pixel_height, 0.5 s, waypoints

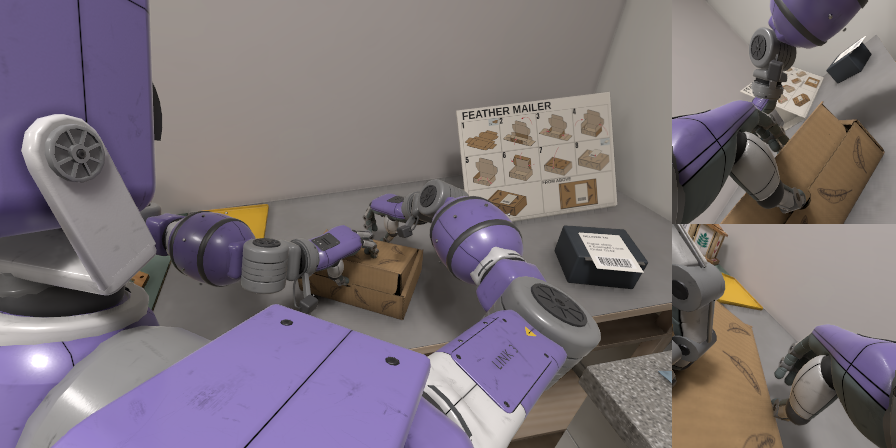R 63 492 654, -18 95 25, -55 -31 77, 25, tips 15 27 124, 24 67 125, 7 67 125, -10 40 66. L 8 463 516, 29 87 41, -72 48 -51, 59, tips 15 -10 124, 24 -85 125, 7 -84 125, -10 -40 66. Base. Camera 558, -4 57 82, 100 7 0

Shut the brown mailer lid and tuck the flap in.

R377233065500500500504t504496501m500500500r500500499 L353271085474500519512t500507500i501493500m500494500r500500500 B500500500
